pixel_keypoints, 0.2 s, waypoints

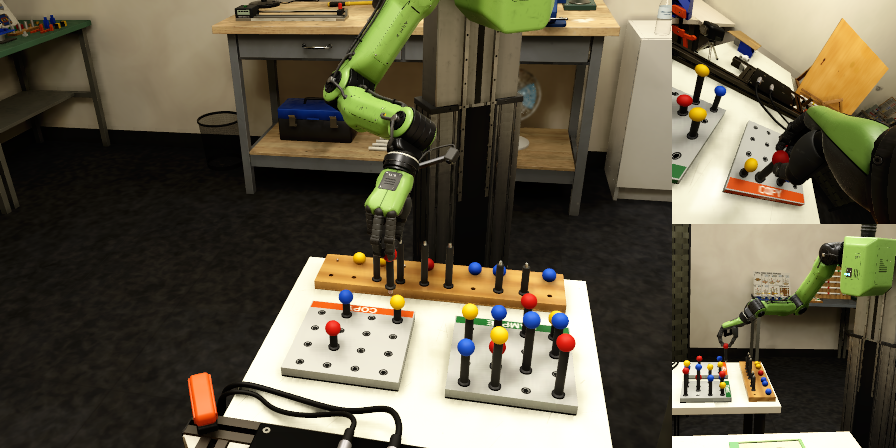R 97 45 1160, -3 94 35, -48 29 -83, 17, tips 15 31 124, 24 63 125, 6 63 125, -10 43 55. Camera 742, -5 -88 -47

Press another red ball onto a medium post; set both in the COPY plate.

R538456494537549489531555500t503525490i498488496m500488495r500500500
